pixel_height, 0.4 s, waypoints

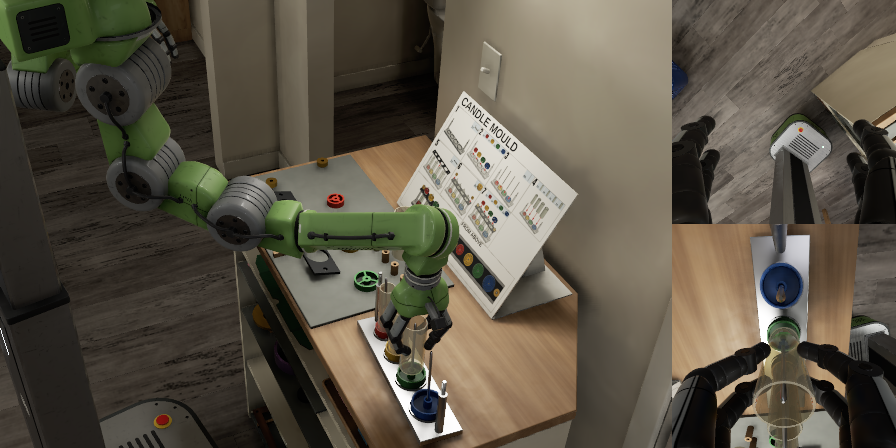R 140 1083 1073, -3 100 7, -95 0 -32, 24, tips 19 -20 146, 18 20 146, -18 20 146, -18 -20 146. L -458 951 1900, 0 100 0, 95 0 -32, 126, tips 18 74 147, 18 -74 147, -18 -74 147, -18 74 147. Base. Camera 1200, 0 61 79, 100 0 0

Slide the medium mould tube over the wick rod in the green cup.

R413349091500500499485t500506497i500490497m500489496r500511497 L142051249 B500500500
